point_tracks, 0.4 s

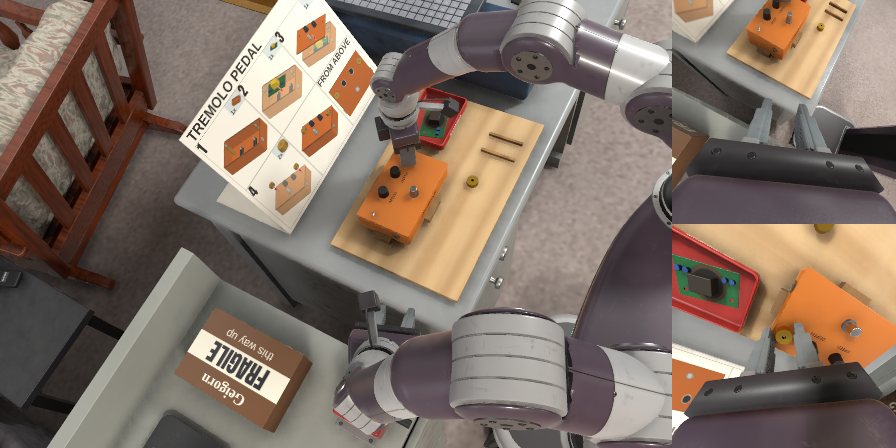R 136 -140 1165, 19 43 88, 15 88 -46, 30. L 93 146 934, 25 -30 92, 97 7 -24, 34. Base. Camera 1827, -19 -43 -88
0: (399.5, 114.8, 1.059)
1: (402.7, 140.7, 1.177)
2: (407.9, 161.7, 1.154)
10: (380.6, 355.4, 0.823)
11: (412.2, 318.6, 0.927)
12: (377.7, 314.7, 0.940)
base: (0.000, 0.000, 0.000)

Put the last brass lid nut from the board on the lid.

0: (399.6, 114.8, 1.060)
1: (393.9, 147.4, 1.174)
2: (417.4, 154.7, 1.157)
10: (380.6, 355.4, 0.823)
11: (412.1, 318.6, 0.927)
12: (377.7, 314.7, 0.940)
